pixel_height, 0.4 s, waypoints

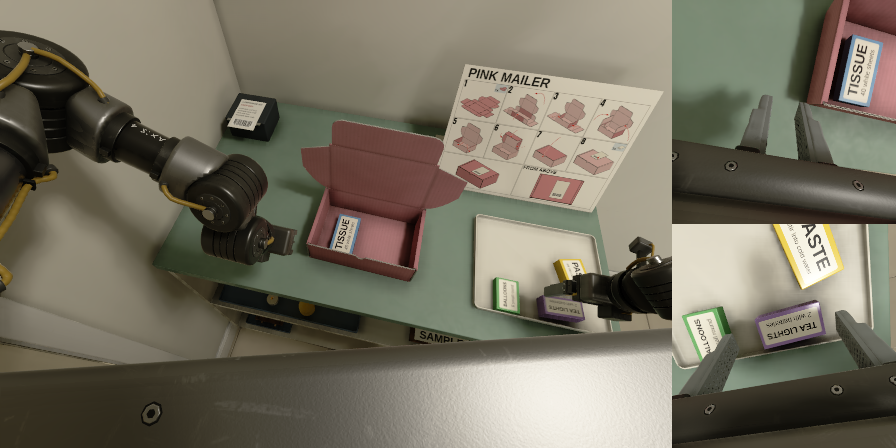R 490 644 194, 5 97 22, 98 0 -22, 98. L -120 600 313, 12 88 47, 97 0 -25, 24. Base. Camera 730, 0 87 49, 100 0 0

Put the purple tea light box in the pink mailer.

R560306023500493500500 L277234130 B500500500
